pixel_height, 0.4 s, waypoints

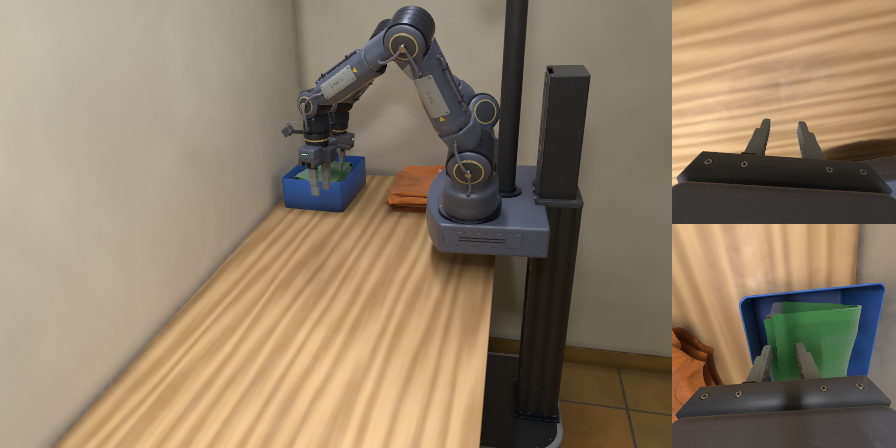R -41 670 1945, -13 99 4, -93 -14 33, 34. L -68 558 1453, 0 100 0, 55 0 84, 39. Base. Camera 809, -2 41 91, 100 5 0

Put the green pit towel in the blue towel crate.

R334178091504494511500 L320187251500500500500 B500500500
